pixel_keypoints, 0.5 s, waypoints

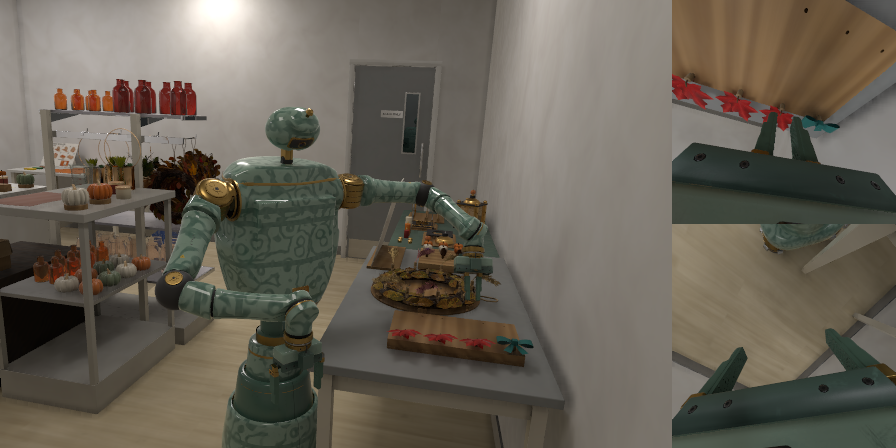R -95 403 1184, -4 98 21, 79 -10 60, 110. L 422 224 1509, -7 97 -24, 100 6 -6, 20. Base. Camera 683, 4 -98 -22

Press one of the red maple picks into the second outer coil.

R462678500 L645586469647646463634643469 B500500500
